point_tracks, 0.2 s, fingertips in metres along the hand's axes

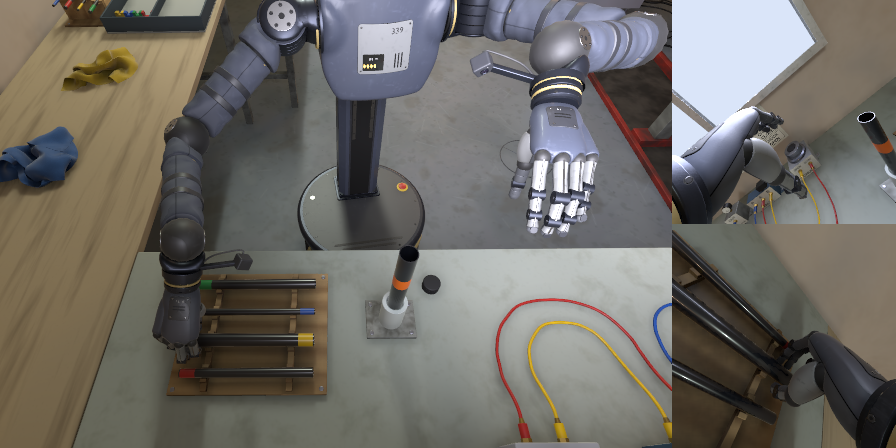R -273 223 739, -17 56 81, 0 82 -57, 29, tips 15 23 125, 24 67 125, 6 68 125, -10 40 66, -22 39 60. L 259 -24 520, -8 89 44, 17 -42 89, 96, tips 15 12 123, 21 -106 124, 4 -106 125, -13 -107 122, -28 -104 102. Base. Camera 1530, -1 -56 -83
0: (184.3, 315.4, 0.641)
1: (196.6, 325.5, 0.753)
2: (191.3, 350.7, 0.725)
3 thumb: (0.015, 0.023, 0.125)
4 index: (0.024, 0.067, 0.125)
5 middle: (0.006, 0.068, 0.125)
6 ring: (-0.010, 0.040, 0.066)
7 little: (-0.022, 0.039, 0.060)
10: (554.4, 116.2, 0.467)
11: (514.3, 190.9, 0.572)
12: (537.7, 223.6, 0.469)
13 thumb: (0.015, 0.012, 0.123)
14 index: (0.021, -0.106, 0.124)
15 middle: (0.004, -0.106, 0.125)
16 ring: (-0.013, -0.107, 0.122)
17 little: (-0.028, -0.104, 0.102)
base: (0.000, 0.000, 0.000)

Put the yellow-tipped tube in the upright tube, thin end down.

0: (184.5, 315.4, 0.641)
1: (196.2, 327.6, 0.750)
2: (191.9, 348.3, 0.728)
3 thumb: (0.015, 0.028, 0.125)
4 index: (0.024, 0.062, 0.125)
5 middle: (0.006, 0.063, 0.125)
7 little: (-0.021, 0.039, 0.060)
10: (554.4, 116.3, 0.467)
11: (514.3, 190.9, 0.572)
12: (537.7, 223.7, 0.469)
